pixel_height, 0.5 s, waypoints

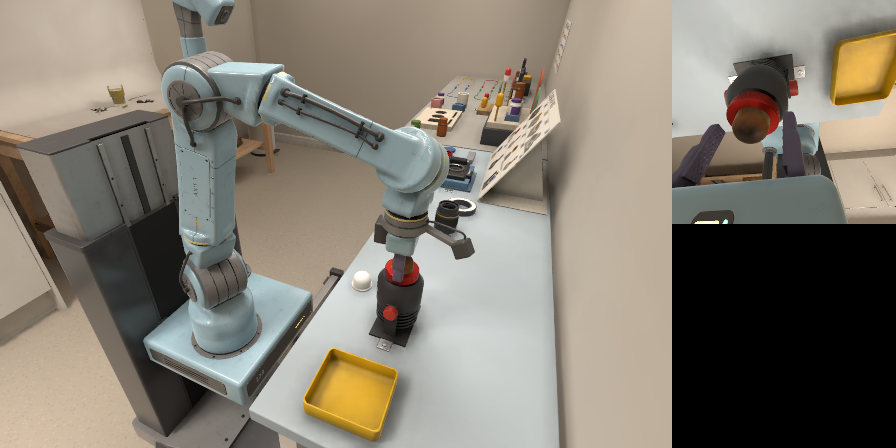R 104 390 474, 0 100 0, -36 0 -93, 72. Camera 538, 0 53 85, 100 0 0

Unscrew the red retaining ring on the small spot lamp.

R397278131500500500500
